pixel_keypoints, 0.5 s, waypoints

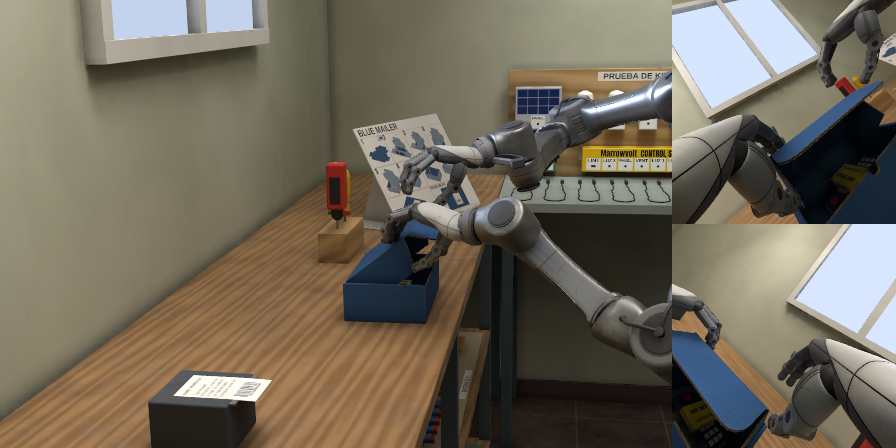R 175 -56 1985, -56 83 5, -80 -53 -29, 49, tips 13 19 134, 25 84 136, 7 84 135, -11 84 132. L 130 49 1800, -53 65 55, 61 74 -28, 54, tips 13 -16 134, 25 -86 135, 7 -86 135, -11 -87 131. Base. Camera 566, -3 -98 -21

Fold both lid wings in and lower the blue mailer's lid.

R617376488600466490570438491t500499500i500500500m500500500r500500500 L607473501579555502560520500t501497499i499504501m500499500r500499500 B500500500
